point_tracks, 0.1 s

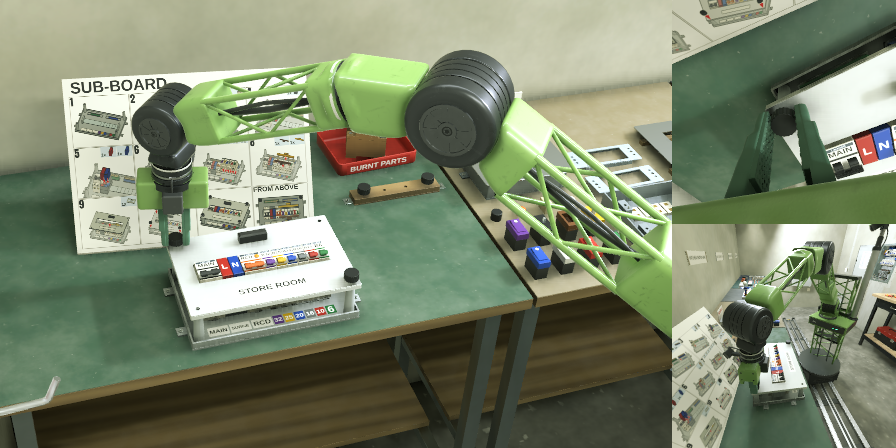R -266 32 1712, -5 79 61, 99 -2 12, 23. Base. Camera 1165, 5 -79 -61
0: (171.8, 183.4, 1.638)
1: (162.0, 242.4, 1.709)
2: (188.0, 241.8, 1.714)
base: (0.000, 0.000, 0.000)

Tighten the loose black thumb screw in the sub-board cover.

0: (172.3, 183.7, 1.638)
1: (167.0, 240.7, 1.714)
2: (184.0, 244.1, 1.709)
